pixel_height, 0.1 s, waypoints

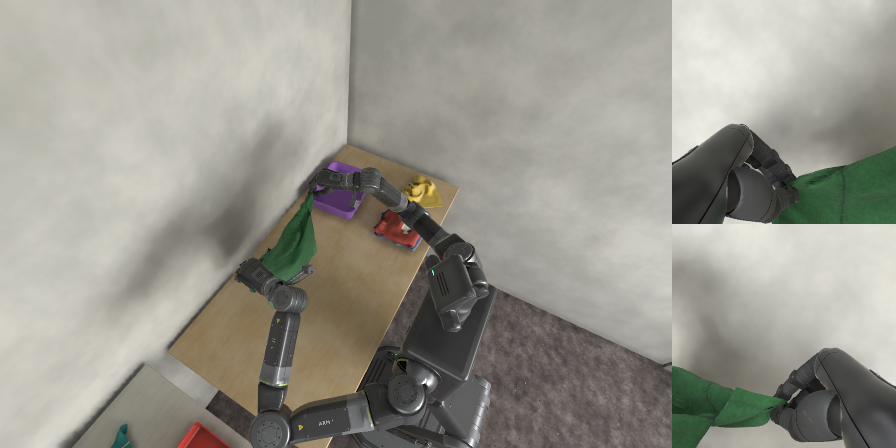R -81 942 847, -55 82 14, -79 -57 21, 0, tips 15 43 124, 21 56 126, 3 44 124, -13 47 121, -28 49 109. L -261 940 524, -45 82 36, 63 58 -52, 0, tips 15 -39 125, 20 -52 126, 6 -50 127, -12 -47 121, -28 -49 109. Base. Camera 1383, 0 80 60, 100 0 0

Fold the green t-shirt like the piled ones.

R302190439500500500501t504532482i498478490m502493496r500500500l500500500 L235269445500500499500t503466483i499518491m499511494r500499500l500499500 B501499500
